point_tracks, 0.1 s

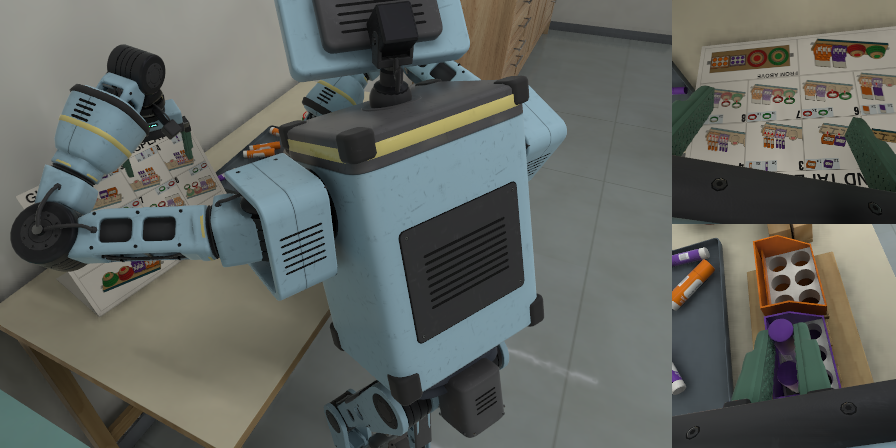R 8 -164 1312, 37 5 93, 89 27 -37, 18. L -358 -128 994, -9 65 75, -85 35 -40, 110. Base. Camera 833, -3 -77 -64
0: (320.0, 153.7, 1.201)
1: (331.7, 160.3, 1.319)
2: (344.2, 163.5, 1.306)
10: (146.4, 111.3, 0.903)
11: (125.8, 169.8, 0.968)
12: (189.5, 150.8, 1.020)
base: (0.000, 0.000, 0.000)

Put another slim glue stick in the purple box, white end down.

0: (320.0, 154.5, 1.203)
1: (332.4, 161.2, 1.320)
2: (343.6, 164.0, 1.308)
10: (146.4, 111.2, 0.903)
11: (125.8, 169.7, 0.968)
12: (189.5, 150.7, 1.019)
